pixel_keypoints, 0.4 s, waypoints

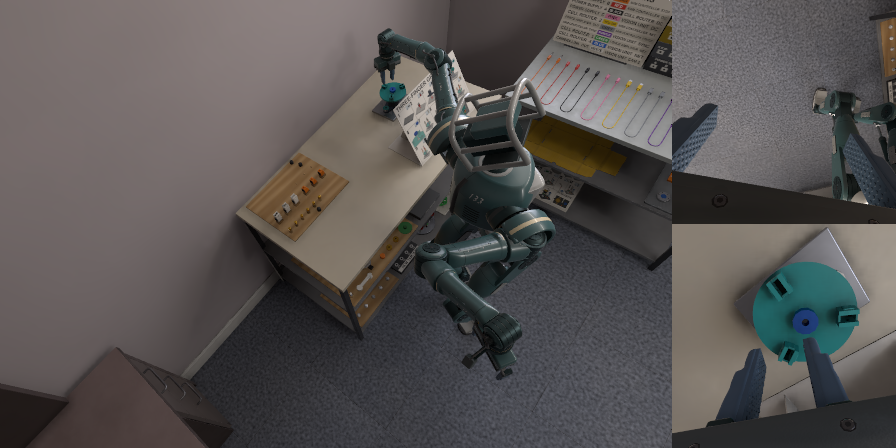R 236 -663 1946, 12 52 84, 89 -43 14, 34. L 394 336 1104, 15 50 85, -34 -78 52, 110. Base. Camera 1548, -15 -50 -85

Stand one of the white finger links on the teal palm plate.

R523262482514301476525297481 L658674500 B500500500
